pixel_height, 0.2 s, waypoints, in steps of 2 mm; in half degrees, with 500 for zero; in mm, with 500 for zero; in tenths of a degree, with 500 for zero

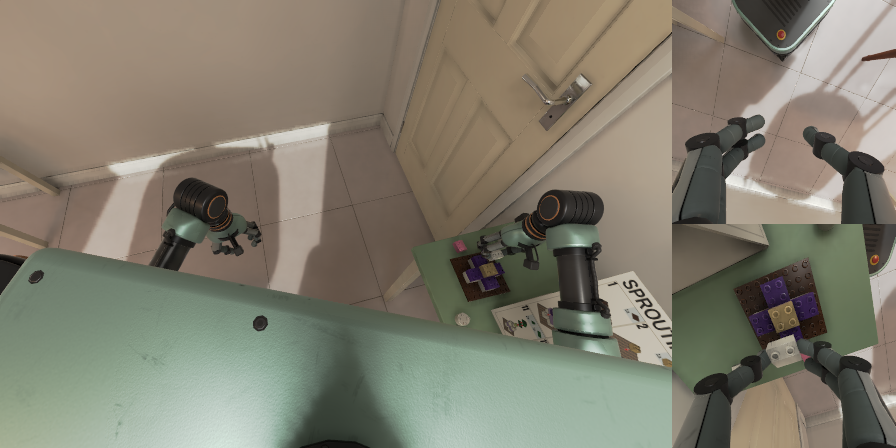R 424 659 236, -1 100 1, -100 -1 8, 30, tips 0 -21 146, 12 21 147, -12 30 146. L -254 664 257, 0 100 0, -86 0 -52, 42, tips 0 30 146, 12 -29 147, -12 -28 146. Base. Camera 1501, 0 90 43, 100 0 0

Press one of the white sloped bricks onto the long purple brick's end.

R490252416499498500485t500509497i500487496m500500500 L241244419500500500500t500499500i500500500m500500500 B500500500
